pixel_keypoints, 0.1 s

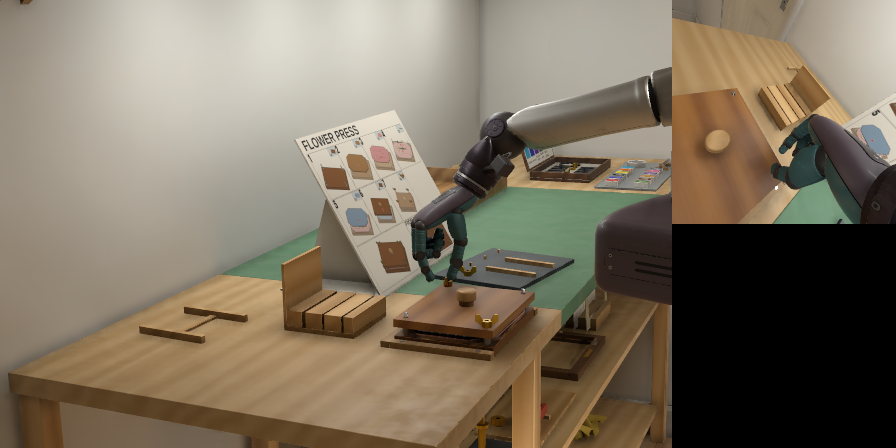R 163 76 1642, 5 99 13, -99 7 -8, 9, tips 16 29 125, 16 62 126, 6 44 74, -9 40 66, -21 39 59. Base. Camera 505, -4 -98 -22

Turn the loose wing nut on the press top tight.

R609447495619557502608562494t501506499i500500500m500500500r500500500l500500500 B500500500
